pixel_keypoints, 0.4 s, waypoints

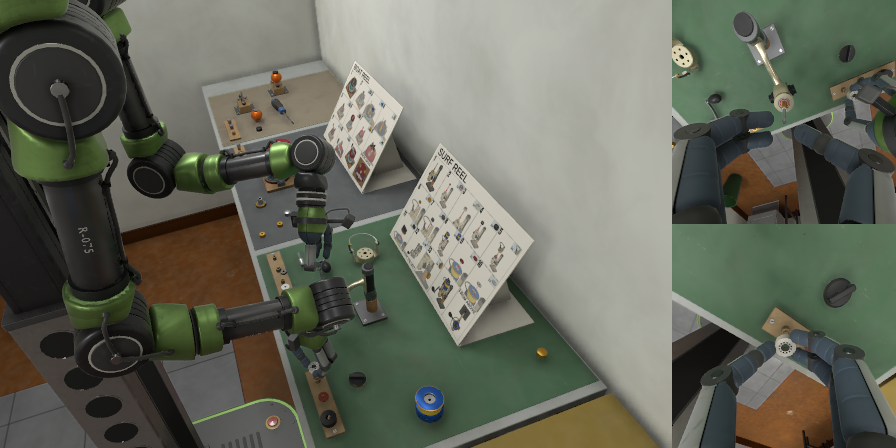R -48 290 1056, 10 77 63, 85 27 -46, 14, tips 0 -17 145, 12 15 146, -12 15 147. L -35 83 1090, 11 78 62, -20 63 -75, 20, tips 0 19 130, 12 -18 131, -12 -18 131. Base. Camera 1725, -10 -77 -62

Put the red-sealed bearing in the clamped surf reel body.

R468652501472705497481711503t500507497i500494498m500493498 L474481490480556493484540489t500500500i500500500m500500500 B500499500
